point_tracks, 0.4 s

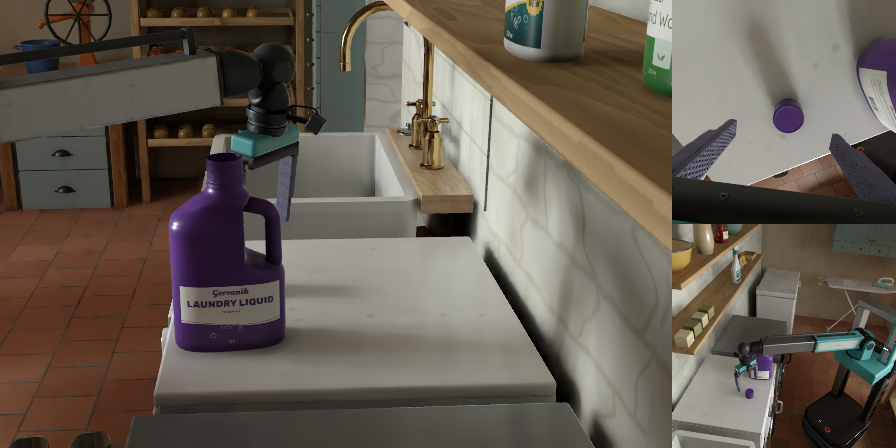R -128 1 1554, -11 92 38, -52 28 -81, 128. Camera 1473, 0 -95 -33
0: (263.6, 155.6, 1.508)
1: (283.0, 211.9, 1.614)
2: (230.9, 236.7, 1.494)

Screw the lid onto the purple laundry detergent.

0: (262.2, 165.9, 1.512)
1: (281.6, 221.3, 1.618)
2: (229.5, 246.8, 1.498)
